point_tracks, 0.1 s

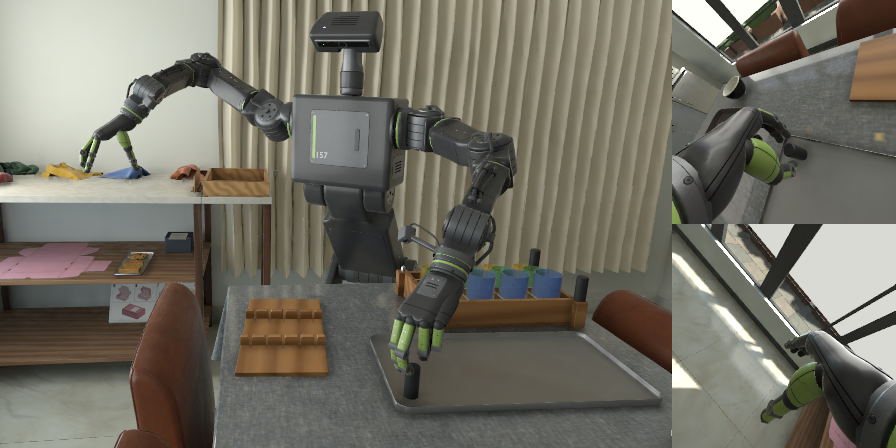R -577 -145 1397, -4 97 24, -87 8 -49, 96, tips 15 -12 123, 21 106 124, 4 106 125, -13 107 122, -28 104 102. L 122 210 848, -4 97 24, 66 -16 74, 37, tips 15 -21 124, 23 -73 126, 6 -73 125, -10 -40 66, -21 -39 60. Base. Camera 1219, 4 -97 -24
0: (107.8, 119.1, 1.368)
1: (134.3, 165.8, 1.425)
2: (85.9, 167.2, 1.368)
3: (0.015, -0.012, 0.123)
4: (0.021, 0.106, 0.124)
5: (0.004, 0.106, 0.125)
6: (-0.013, 0.107, 0.122)
7: (-0.028, 0.104, 0.102)
10: (418.9, 285.4, 0.819)
11: (423.1, 351.8, 0.869)
12: (403.0, 364.2, 0.827)
13: (0.015, -0.021, 0.124)
14: (0.023, -0.073, 0.126)
15: (0.006, -0.073, 0.125)
16: (-0.010, -0.040, 0.066)
17: (-0.021, -0.039, 0.060)
base: (0.000, 0.000, 0.000)

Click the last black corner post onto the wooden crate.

0: (107.8, 119.1, 1.368)
1: (134.2, 165.9, 1.425)
2: (85.8, 167.3, 1.368)
10: (418.2, 294.8, 0.823)
11: (422.5, 360.5, 0.872)
12: (402.5, 373.3, 0.830)
